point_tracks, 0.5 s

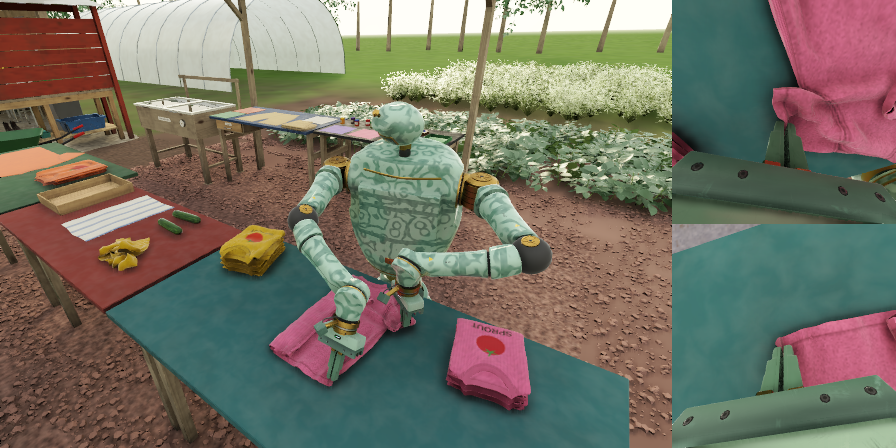R -8 383 896, -23 97 9, -81 -25 53, 2. L 205 288 1040, 5 86 51, -29 -47 83, 3. Base. Camera 786, -2 -88 -48
0: (343.1, 328.9, 0.884)
1: (335.6, 375.1, 0.890)
2: (328.5, 371.0, 0.902)
10: (406.3, 289.1, 0.979)
11: (402.4, 317.3, 1.050)
12: (406.0, 322.8, 1.031)
base: (0.000, 0.000, 0.000)

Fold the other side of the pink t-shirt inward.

0: (337.4, 321.1, 0.886)
1: (331.7, 368.0, 0.888)
2: (325.5, 364.7, 0.899)
10: (396.6, 276.2, 0.968)
11: (395.7, 303.8, 1.043)
12: (400.2, 308.3, 1.027)
